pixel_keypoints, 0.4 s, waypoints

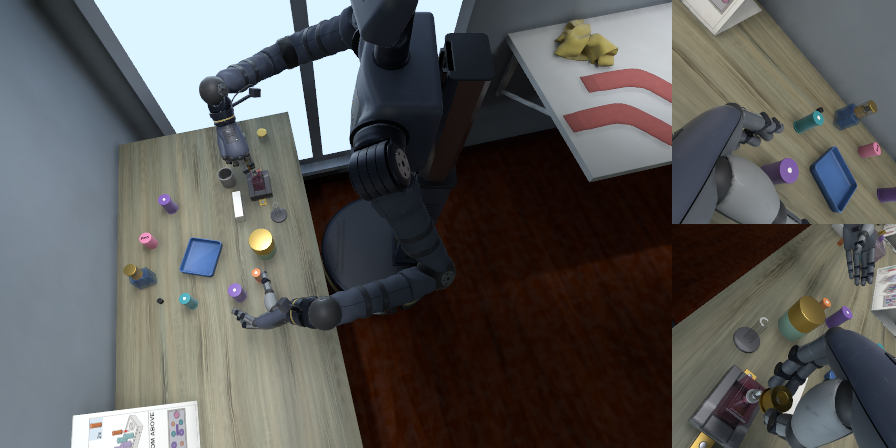R -261 -179 1171, 3 43 90, 34 85 -41, 17, tips 15 29 124, 24 61 125, 6 62 125, -10 42 56, -22 42 51. L -211 175 988, -60 -51 62, 59 -80 -8, 96, tips 15 12 123, 21 -106 124, 4 -106 125, -13 -107 122, -28 -104 102. Base. Camera 1107, -3 -43 -90

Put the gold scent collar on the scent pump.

R404373500413405497415414502t502517495i498491497m500493497r500500500l501500500 L439652500 B500500500
